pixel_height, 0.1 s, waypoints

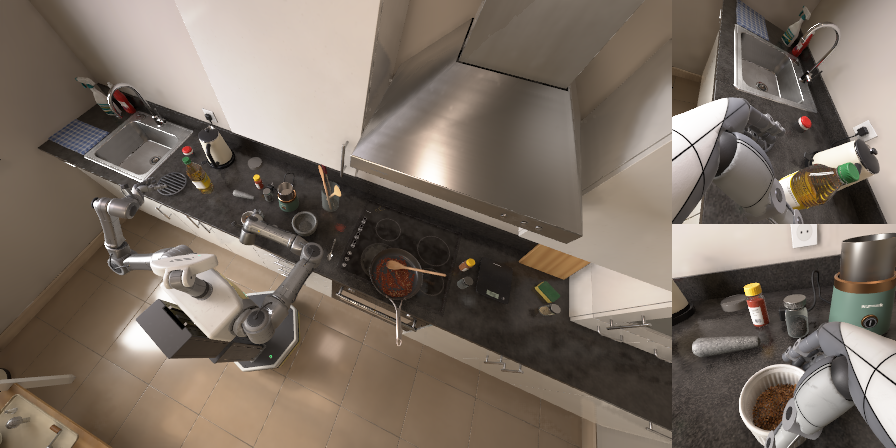R -471 1293 699, -55 74 39, 58 0 82, 104, tips 9 -10 132, 25 111 135, 6 113 135, -11 114 131. L -858 1039 759, 56 37 74, 83 -32 -46, 104, tips 9 10 133, 25 -112 135, 6 -113 135, -11 -113 131. Base. Camera 1338, 2 89 46, 100 -2 0

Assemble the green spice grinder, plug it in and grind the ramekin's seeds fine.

R249218035500500500500t500501501i500501499m500500500r500499500 L158182299500500500500 B500501500
